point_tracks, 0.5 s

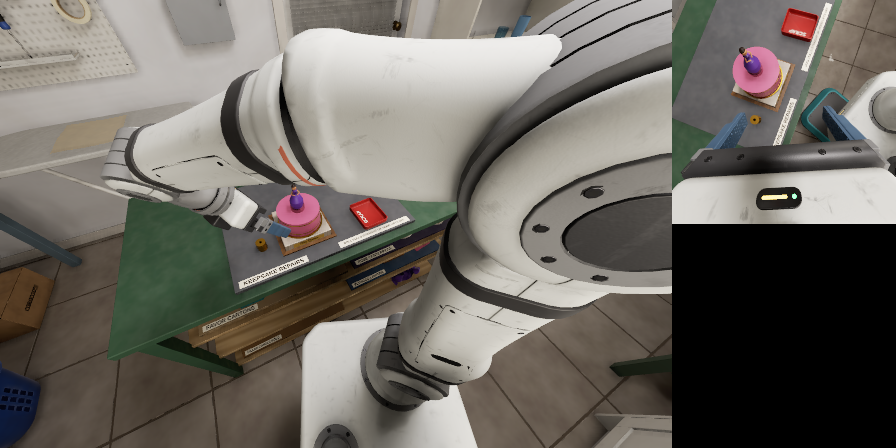R -148 -15 471, 32 24 92, 77 50 -39, 110. Camera 603, 0 -62 -78
0: (218.2, 196.1, 0.361)
1: (244.8, 201.5, 0.497)
2: (285.1, 232.1, 0.445)

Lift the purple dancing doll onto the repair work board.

0: (235.9, 177.4, 0.385)
1: (256.0, 196.7, 0.520)
2: (283.0, 233.3, 0.454)
